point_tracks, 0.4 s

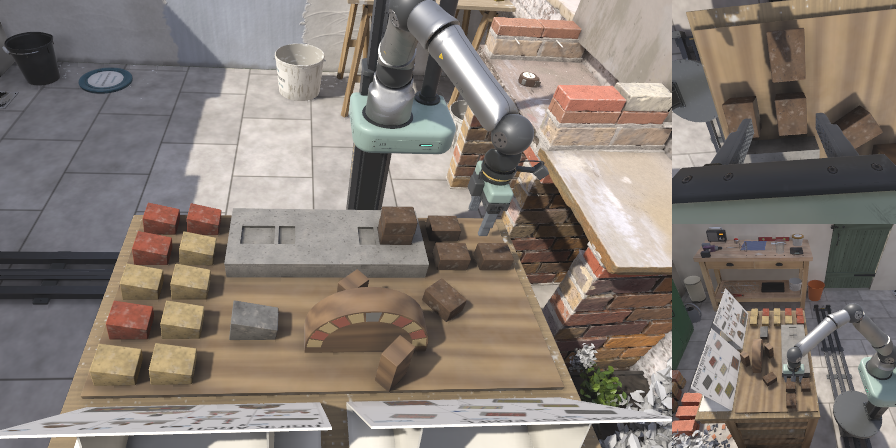R 323 -14 1053, -7 71 70, 5 71 -71, 72. Base. Camera 858, 7 -71 -70
0: (494.5, 175.5, 0.968)
1: (472.7, 203.2, 1.085)
2: (483.5, 231.6, 1.020)
base: (0.000, 0.000, 0.000)

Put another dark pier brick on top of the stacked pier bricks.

0: (516.3, 200.4, 1.006)
1: (493.2, 224.7, 1.123)
2: (504.8, 253.3, 1.058)
